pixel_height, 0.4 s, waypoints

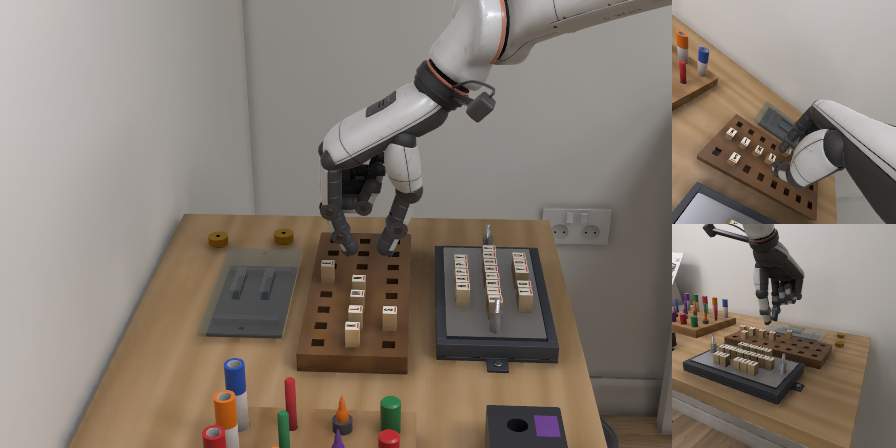R 28 543 1053, -1 100 1, -100 -1 8, 8, tips 21 46 177, 22 87 178, 9 62 105, -14 57 93, -31 56 83. Base. Camera 642, -1 44 90, 100 2 0

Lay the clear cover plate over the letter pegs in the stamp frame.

R250244079501500501501t500501500i500501500m500500500r500500500l501499501 B500500500
